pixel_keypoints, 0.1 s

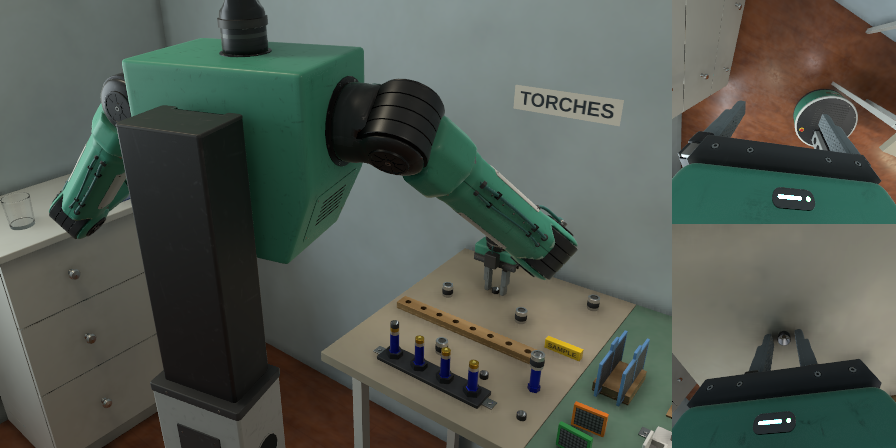R 407 162 1607, 4 90 44, 75 27 -60, 32. L -367 -77 1705, 4 90 44, 89 17 -42, 110. Base. Camera 1661, -4 -90 -44

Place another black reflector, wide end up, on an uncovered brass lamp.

R661531500651590497664596503 L358394500384462500346451500 B500500500
